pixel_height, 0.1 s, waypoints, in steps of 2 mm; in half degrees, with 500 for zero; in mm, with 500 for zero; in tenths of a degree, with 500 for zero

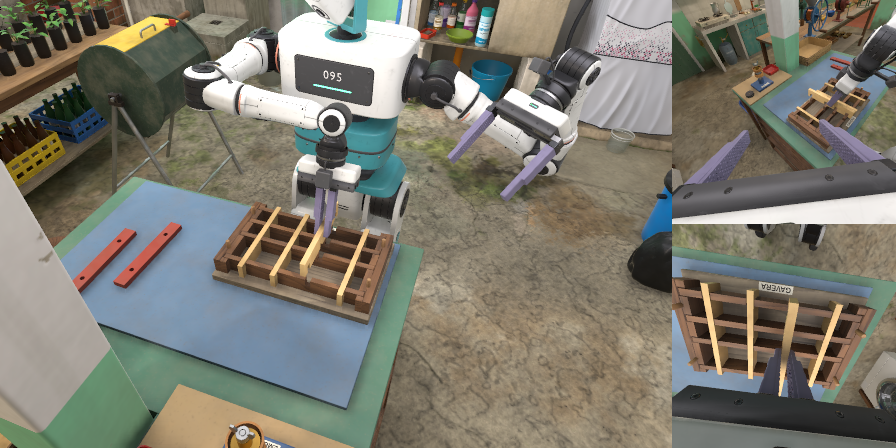R -16 716 750, -9 96 -26, 95 1 -33, 11. L 287 509 696, -65 64 -41, -54 0 84, 128. Base. Camera 1701, 1 68 73, 100 -2 0

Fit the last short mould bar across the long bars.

R323235485499499499489 L479173596499501500500 B500500500
